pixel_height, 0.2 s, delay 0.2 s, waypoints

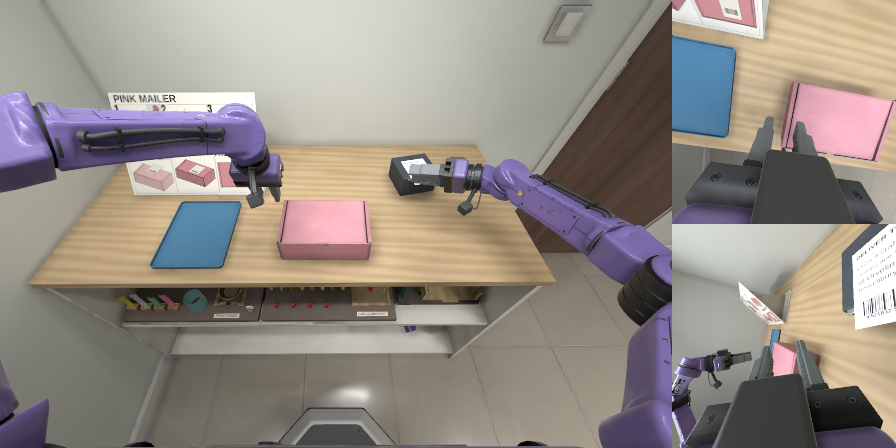R 208 461 556, -89 24 39, 38 86 33, 35. L -158 443 462, 0 96 29, 100 0 -1, 30. Base. Head 0 50. Camera 618, 0 77 64, 100 0 0

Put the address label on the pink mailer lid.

R433169158479526521500 L268194174500500500500 B500500500 E503500
